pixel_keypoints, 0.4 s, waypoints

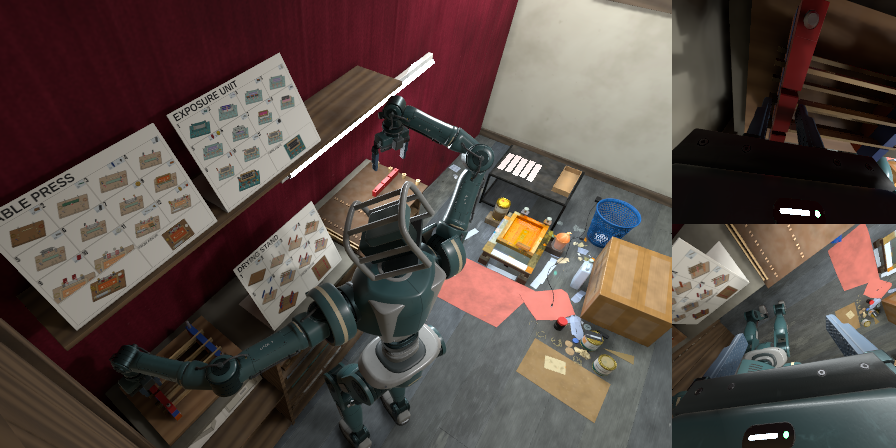R 184 -219 1453, 1 67 74, 84 -41 36, 110. L -580 515 1321, 1 67 74, 63 -58 51, 33. Base. Camera 1430, -1 -67 -74

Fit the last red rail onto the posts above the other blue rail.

R555361500 L301702473324716477306740472 B500500500
